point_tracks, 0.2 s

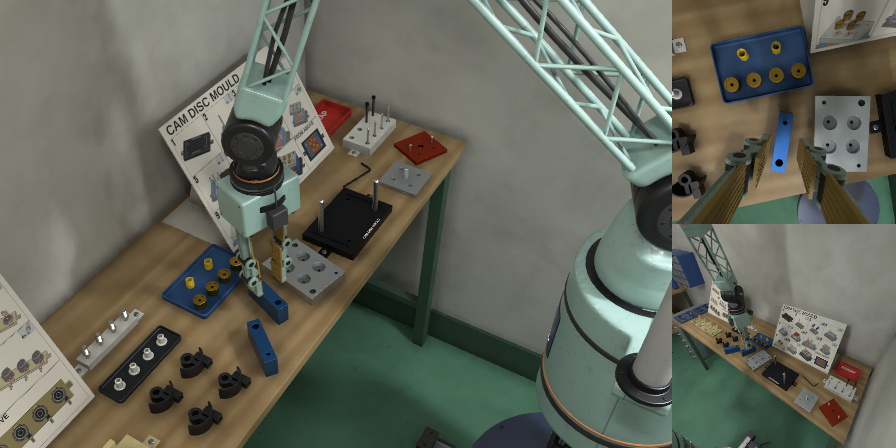R -130 97 1416, 0 72 69, 76 -45 46, 42. Camera 1122, 1 -73 -68
0: (261.2, 228.7, 1.333)
1: (252.2, 282.6, 1.402)
2: (278.9, 266.7, 1.431)

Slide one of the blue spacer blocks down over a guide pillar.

0: (262.2, 230.5, 1.337)
1: (252.3, 284.7, 1.404)
2: (279.1, 269.3, 1.433)
